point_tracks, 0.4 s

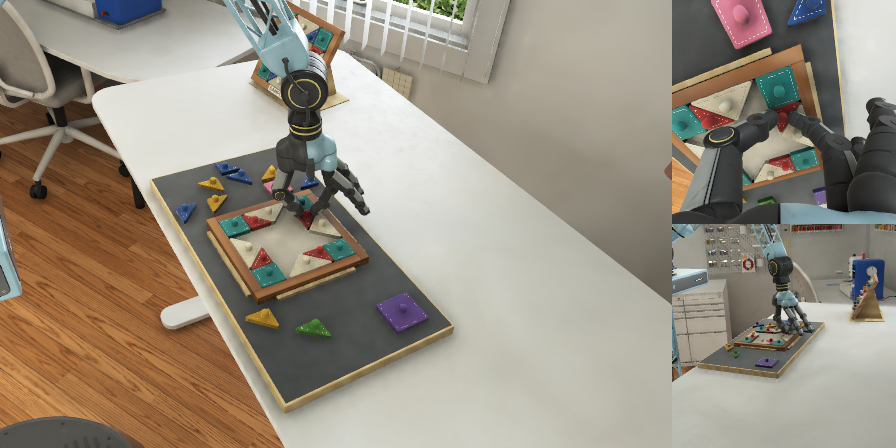R -57 -36 1196, -1 75 66, 99 -10 13, 11, tips 0 -20 176, 30 111 167, 0 15 179, -30 111 168. Base. Camera 822, 8 -75 -65
0: (305.5, 156.2, 1.116)
1: (299.0, 205.7, 1.194)
2: (314.2, 204.2, 1.198)
3: (0.000, -0.020, 0.176)
4: (0.030, 0.111, 0.167)
5: (0.000, 0.015, 0.179)
6: (-0.030, 0.111, 0.168)
base: (0.000, 0.000, 0.000)

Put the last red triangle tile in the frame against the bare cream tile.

0: (303.4, 149.6, 1.111)
1: (294.5, 200.0, 1.188)
2: (314.9, 197.9, 1.194)
3: (0.000, -0.025, 0.176)
4: (0.030, 0.115, 0.164)
5: (0.000, 0.021, 0.179)
6: (-0.030, 0.115, 0.165)
